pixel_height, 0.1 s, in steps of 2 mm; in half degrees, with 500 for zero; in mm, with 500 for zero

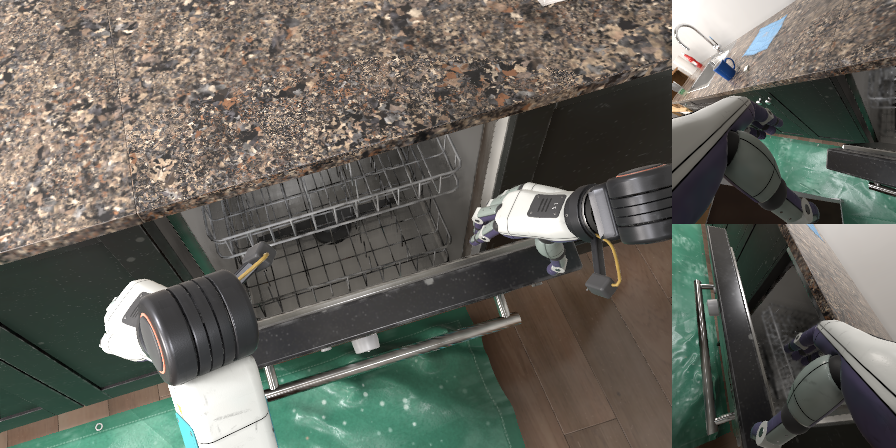R 164 776 388, -2 100 5, -88 -4 47, 92, tips 15 -6 122, 21 101 120, 4 101 123, -12 101 120, -28 99 100. L -233 636 235, 0 100 0, 87 0 -49, 93, tips 15 10 122, 21 -103 119, 4 -105 123, -13 -106 119, -28 -101 98. Camera 1694, -8 87 49, 100 10 0

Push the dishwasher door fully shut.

R489269449514496503482t500510500i500490503m500489500r500490500l500495503 L176334529500500500500
